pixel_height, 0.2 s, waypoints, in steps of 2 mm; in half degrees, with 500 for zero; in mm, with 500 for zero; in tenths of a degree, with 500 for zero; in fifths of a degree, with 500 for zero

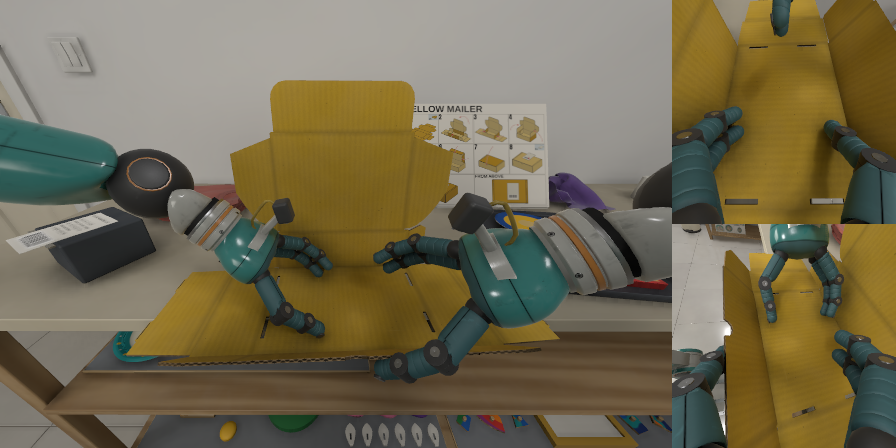R 60 197 182, -73 62 26, 17 -21 96, 111, tips 0 -65 145, 12 63 147, -12 63 147. L -27 239 240, 71 70 4, -1 7 -100, 90, tips 0 54 146, 12 -53 147, -12 -53 146. Base. Head 0 28. Camera 1060, 0 47 88, 100 0 0

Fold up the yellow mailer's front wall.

R380296426462511499482t500508501i500500500m500500500 L316298405500500501499t500500500i500500500m500500501 B500500500 E497498
